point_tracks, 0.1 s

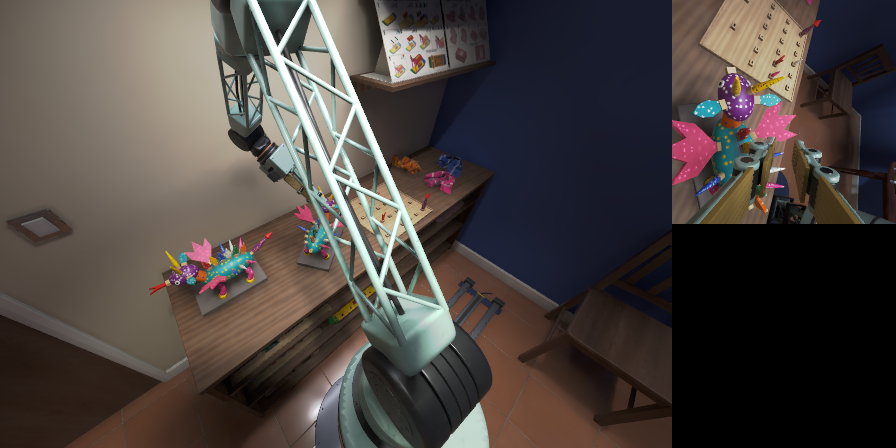R -71 -92 887, 67 61 43, 58 -7 -81, 27. Camera 833, 0 -71 -70
0: (294.5, 178.6, 0.835)
1: (314.0, 200.6, 0.905)
2: (320.1, 198.8, 0.868)

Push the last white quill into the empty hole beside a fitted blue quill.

0: (310.0, 169.1, 0.835)
1: (325.8, 193.6, 0.906)
2: (332.8, 192.2, 0.870)
